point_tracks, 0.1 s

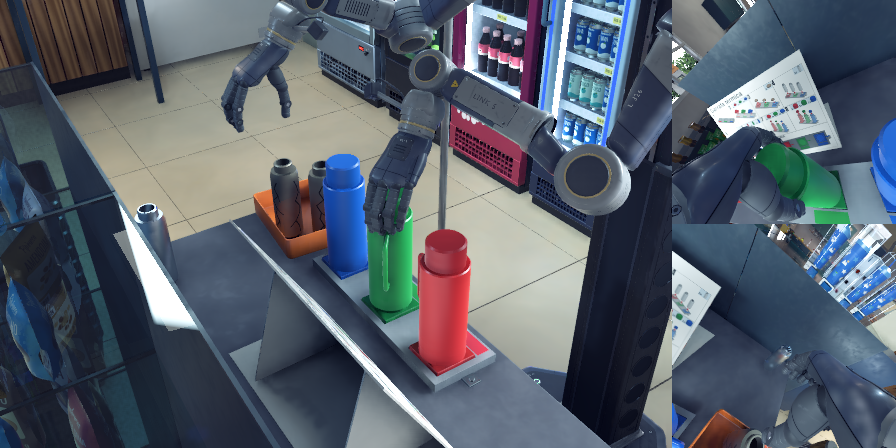R -137 -197 1286, 6 83 55, -88 30 -37, 79, tips 15 0 124, 21 94 125, 4 93 125, -12 94 122, -28 94 107. L 89 -17 1156, 5 83 56, 58 -48 66, 69, tips 15 -4 125, 21 -89 126, 4 -88 125, -13 -82 122, -28 -84 109. Base. Camera 844, -6 -83 -55
0: (253.3, 54.0, 1.220)
1: (285.2, 110.2, 1.305)
2: (236.3, 123.4, 1.268)
3: (0.015, 0.000, 0.124)
4: (0.021, 0.094, 0.125)
5: (0.004, 0.093, 0.125)
6: (-0.012, 0.094, 0.122)
7: (-0.028, 0.094, 0.107)
10: (388.0, 148.8, 1.089)
11: (402.5, 200.6, 1.186)
12: (373.9, 225.7, 1.127)
13: (0.015, -0.004, 0.125)
14: (0.021, -0.089, 0.126)
15: (0.004, -0.088, 0.125)
16: (-0.013, -0.082, 0.122)
17: (-0.028, -0.084, 0.109)
base: (0.000, 0.000, 0.000)

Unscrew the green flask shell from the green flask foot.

0: (253.3, 54.0, 1.220)
1: (285.3, 110.1, 1.305)
2: (236.3, 123.4, 1.268)
4: (0.022, 0.094, 0.125)
7: (-0.028, 0.095, 0.108)
10: (388.5, 148.5, 1.091)
11: (396.8, 201.5, 1.186)
12: (381.7, 224.6, 1.129)
13: (0.016, -0.014, 0.125)
14: (0.021, -0.083, 0.126)
15: (0.004, -0.084, 0.125)
